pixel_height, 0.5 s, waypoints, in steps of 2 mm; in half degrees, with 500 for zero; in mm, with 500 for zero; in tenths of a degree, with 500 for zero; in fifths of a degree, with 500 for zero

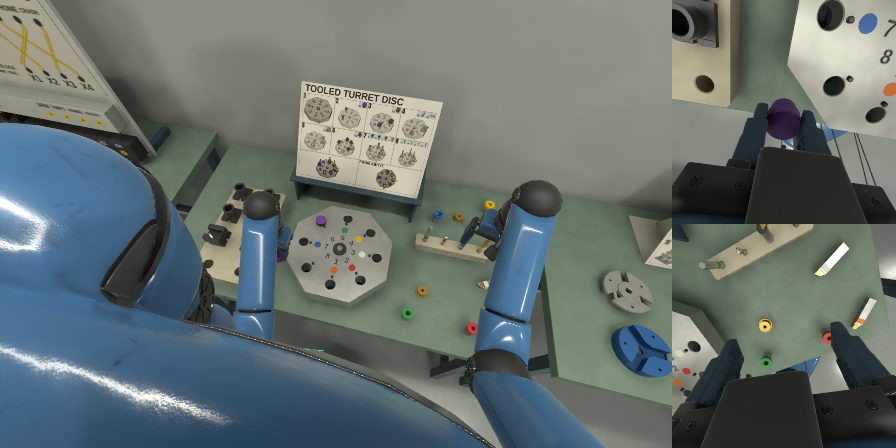R 373 666 347, 3 99 10, 88 2 -48, 94. L -165 762 375, -1 100 0, 97 1 -24, 34. Base. Head 28 58. Camera 1742, 0 85 53, 100 0 0

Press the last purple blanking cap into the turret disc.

R484245538500500500500 L304259469499527499489 B500500500
